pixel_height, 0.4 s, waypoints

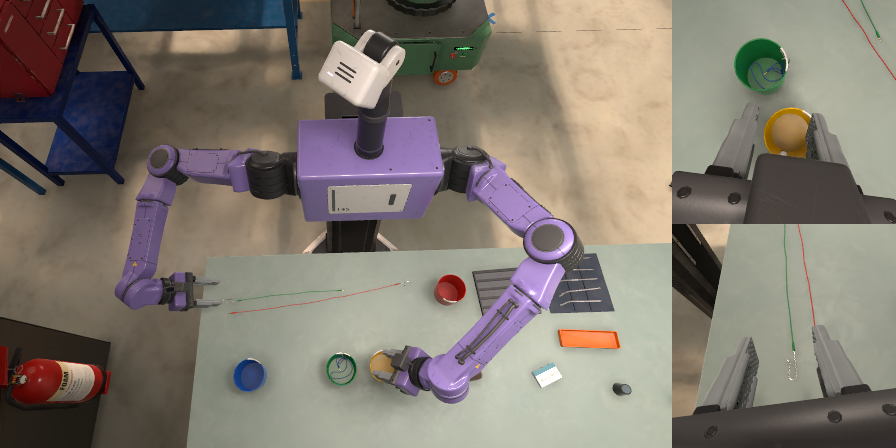R -347 1086 267, 73 67 14, 18 0 -98, 51. L 117 1020 69, -53 83 18, 48 11 87, 46. Base. Camera 1208, 0 91 40, 100 0 0

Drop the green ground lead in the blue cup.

R219296065499500500495 L383364187 B500500500
